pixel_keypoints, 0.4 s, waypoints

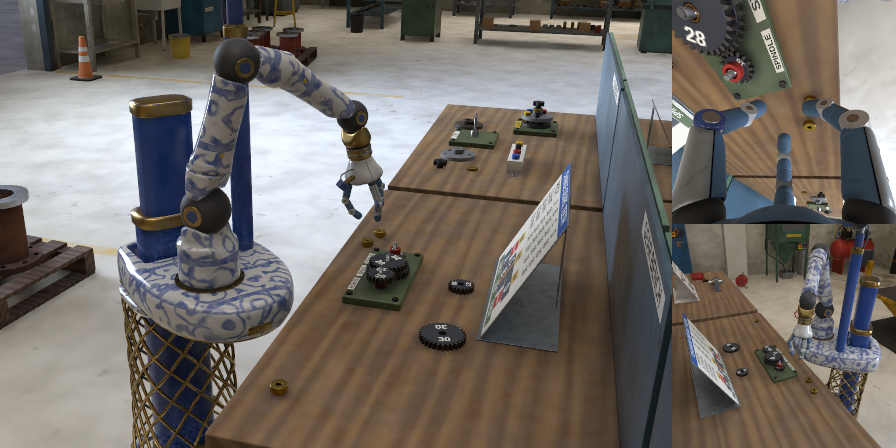R 87 -30 1880, 20 88 44, -42 -33 85, 47, tips 0 -32 146, 27 16 147, -27 16 147. Base. Camera 1648, 1 -93 -37

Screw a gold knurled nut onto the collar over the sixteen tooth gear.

R532428549541501545522489542t500500500i500500500m500500500
